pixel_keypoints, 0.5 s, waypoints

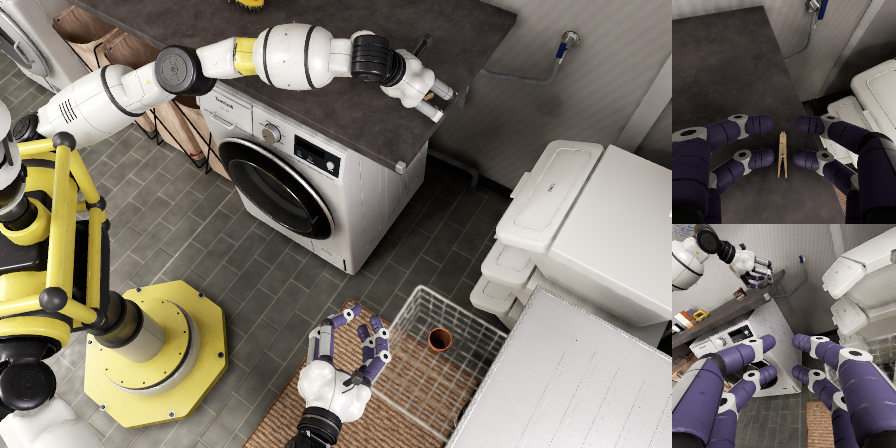R 51 229 1228, 32 -67 67, 83 54 14, 26, tips 29 -26 235, 29 26 235, -29 26 235, -29 -26 234. L 264 -363 1472, 56 2 83, 61 67 -42, 31, tips 29 28 211, 29 -28 211, -29 -28 210, -29 28 210. Camera 1644, -8 -47 -88

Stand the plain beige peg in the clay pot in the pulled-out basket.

R505712500512638500530655501t500500500i500500500m500500500r500500500 L575287501599310502589297499t500495499i500505500m500504500r500495500
